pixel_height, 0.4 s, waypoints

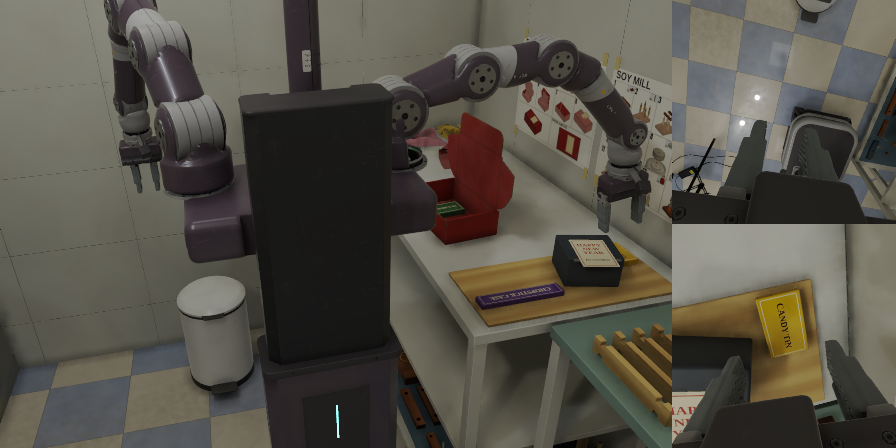R 641 659 1215, 14 99 3, 96 -14 22, 74. L -497 598 1366, -2 100 8, 97 0 26, 32. Base. Camera 768, -2 47 88, 100 3 0

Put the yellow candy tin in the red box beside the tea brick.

R612239045500500500501 L147185170500500500500 B500500500
